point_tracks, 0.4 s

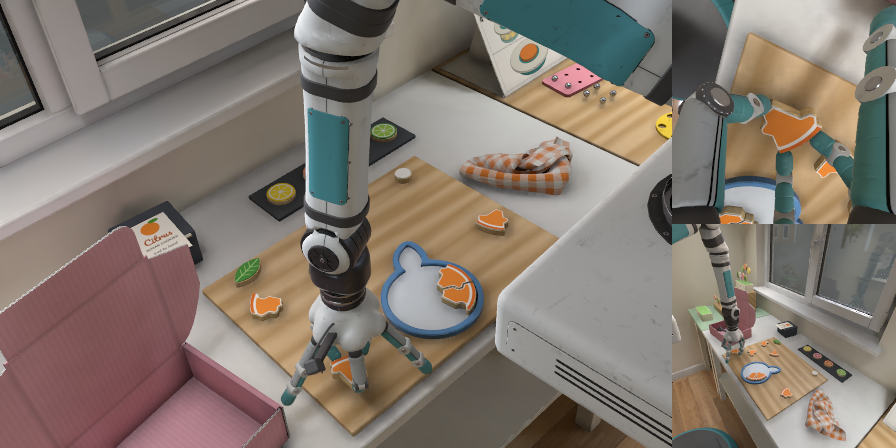R 24 204 1087, 10 74 66, -20 -64 74, 52, tips 0 -33 146, 100 -32 140, 20 28 146, -20 28 146, -98 -32 141. Base. Camera 926, -10 -74 -66
0: (344.6, 309.2, 1.007)
1: (357.5, 384.8, 1.060)
2: (346.7, 346.0, 1.113)
3: (0.000, -0.033, 0.146)
4: (0.100, -0.032, 0.140)
5: (0.020, 0.028, 0.146)
6: (-0.020, 0.028, 0.146)
7: (-0.098, -0.032, 0.141)
base: (0.000, 0.000, 0.000)

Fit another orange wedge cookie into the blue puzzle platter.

0: (358.0, 295.5, 1.010)
1: (377.1, 364.0, 1.071)
2: (352.5, 340.4, 1.108)
3: (0.000, -0.026, 0.143)
5: (0.016, 0.023, 0.144)
6: (-0.017, 0.023, 0.145)
7: (-0.093, -0.030, 0.143)
